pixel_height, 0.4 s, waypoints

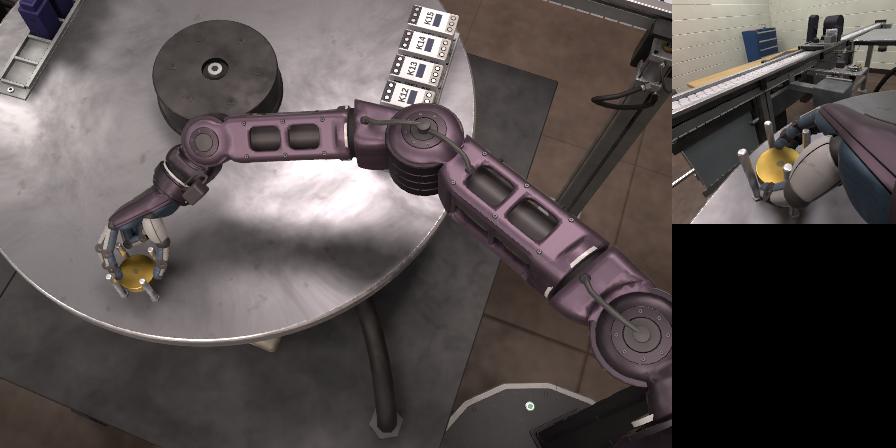R -261 850 311, -6 68 -73, -100 -5 3, 40, tips 12 12 104, 19 61 105, 5 68 106, -9 36 47, -18 35 42. Camera 892, 0 91 41, 100 0 0

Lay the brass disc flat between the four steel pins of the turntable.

R139275022500500500485t501517497i499496499m500488497r500500500l500500500
